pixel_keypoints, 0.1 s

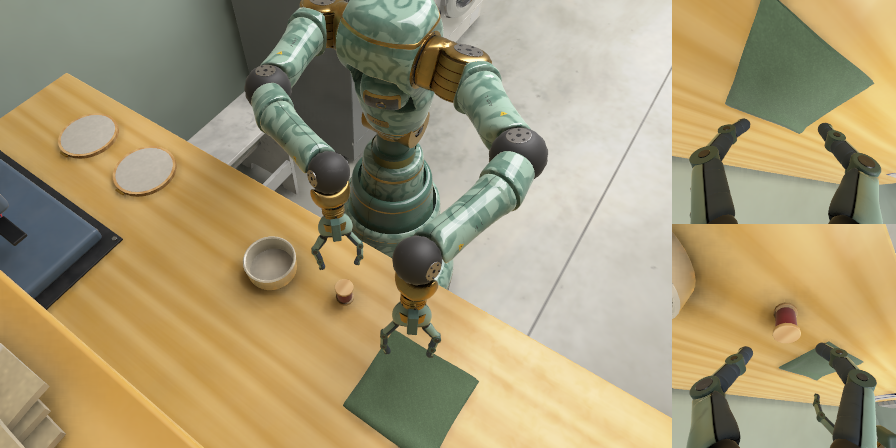R 6 67 876, 10 86 50, 99 -13 2, 50, tips 0 -31 97, 0 30 97. L 112 196 775, 1 85 53, 99 5 -10, 54, tips 0 33 96, 0 -32 97. Camera 845, -5 -56 -83

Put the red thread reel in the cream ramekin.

R499492516490582515522575515t500502500i500496500 L577597500597691500546684500t500500500i500500500
